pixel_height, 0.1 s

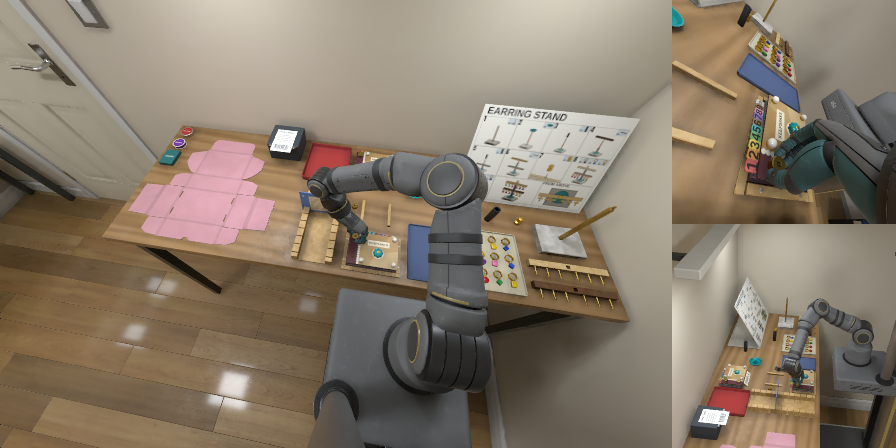R 60 668 347, 0 100 0, 80 0 -60, 14, tips 13 25 104, 18 53 105, 3 51 105. Base. Head 9 60. Camera 708, 0 86 50, 100 0 0

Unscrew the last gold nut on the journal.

R354235041500529500499t500499500i500501500m500501500 B500500500
